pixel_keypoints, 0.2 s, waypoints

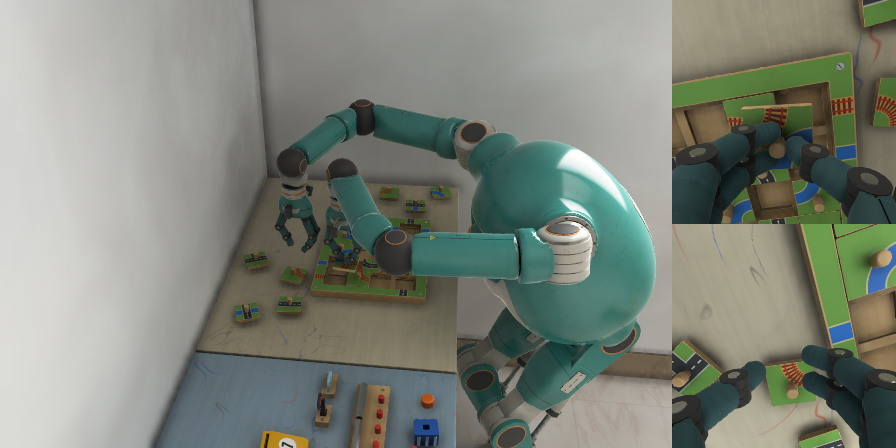R -97 48 1940, 4 83 56, 92 19 -34, 27, tips 0 -23 146, 12 22 147, -12 22 147. L 21 78 1872, 3 83 55, -93 -17 31, 3, tips 0 9 146, 12 -11 147, -12 -11 147. Base. Camera 1199, -2 -83 -56

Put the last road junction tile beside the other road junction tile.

R434465505431516510444530501t500500500i500500500m500500500 L500472519499531518505532520t500497499i500501500m500502499
